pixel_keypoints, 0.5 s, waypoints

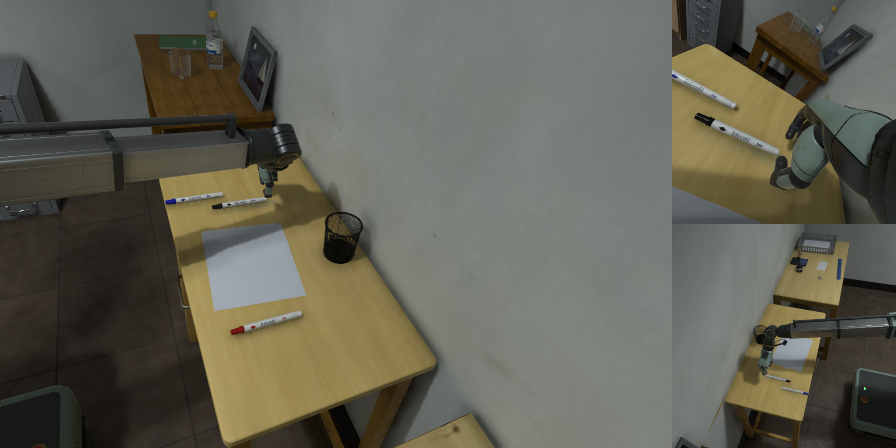R -192 -92 1136, -13 76 63, -30 -64 71, 18, tips 17 24 107, 17 69 108, 6 44 75, -10 40 66. Camera 731, 13 -76 -64

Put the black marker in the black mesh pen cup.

R432394526433456525428444523t500500500i500500499m500501500r500501500
